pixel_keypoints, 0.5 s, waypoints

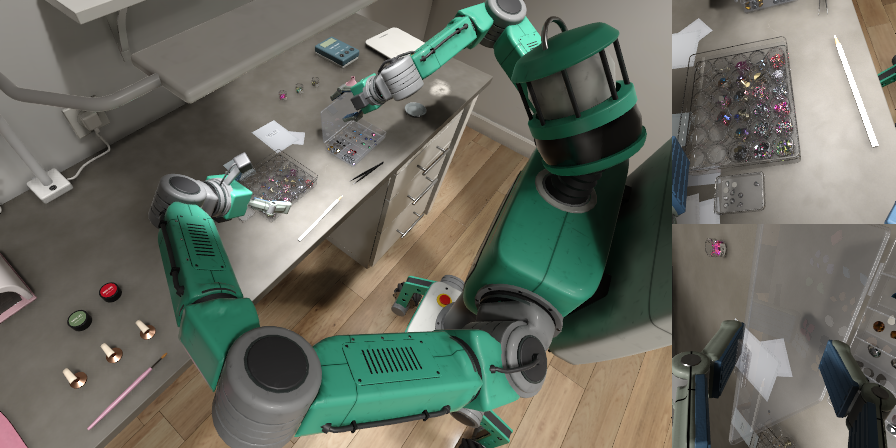R 16 -308 1029, -60 5 80, 51 79 34, 51. L -149 -70 806, 47 -18 87, 79 52 -32, 116. Base. Camera 749, 6 -58 -81

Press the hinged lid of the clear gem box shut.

R555315476517323482527348475 L386458501452473499404425501 B500500500
